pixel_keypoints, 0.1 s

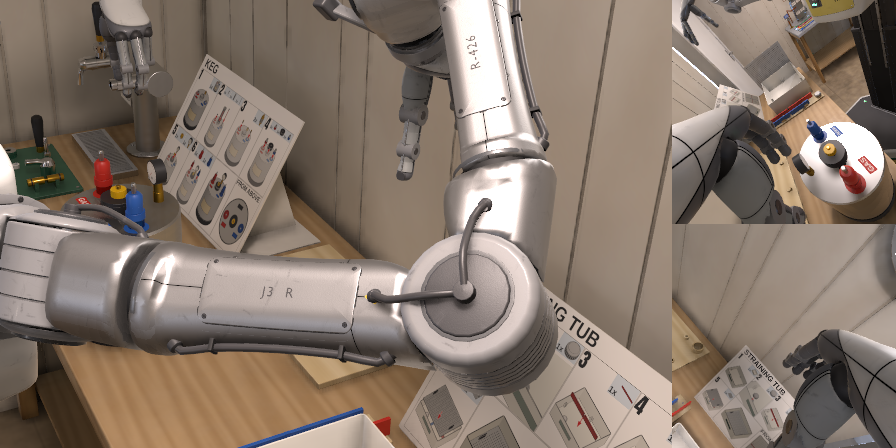R 109 -79 1079, -3 88 48, 70 -32 64, 104, tips 9 -10 133, 25 112 135, 7 113 135, -11 113 131. L -347 -236 1655, -3 88 47, -51 -41 75, 59, tips 12 -13 134, 26 -88 135, 7 -89 135, -11 -43 71. Base. Camera 980, 3 -88 -48

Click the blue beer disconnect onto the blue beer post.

R609227500562413500635366500 L285182506281277508299301506t500499500i500500500m500500500r500500500 B500500500
